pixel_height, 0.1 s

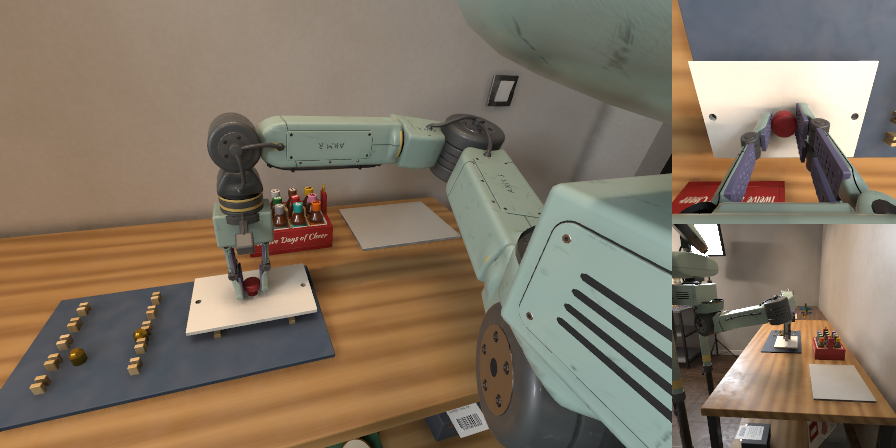R -136 361 416, -1 100 -1, -96 -1 -27, 28. Base. Camera 418, 2 50 87, 100 -3 0

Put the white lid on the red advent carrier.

R250258101500500500491 B500500500
